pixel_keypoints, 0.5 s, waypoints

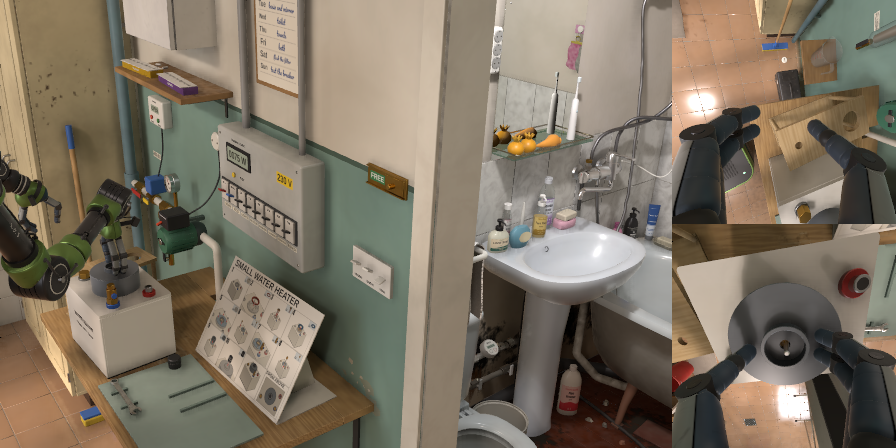R -620 111 2077, -1 92 40, 58 32 -75, 63, tips 0 -40 145, 12 41 147, -12 41 147. L -886 -4 2268, 9 73 68, 91 -34 24, 52, tips 0 35 146, 12 -34 147, -12 -34 146. Base. Camera 1207, 1 -92 -40

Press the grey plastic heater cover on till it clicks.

R274482490275535488284549492t500505501i500492500m500493500 L196452500221492499200502500t500500499i500500500m500499500 B500499500
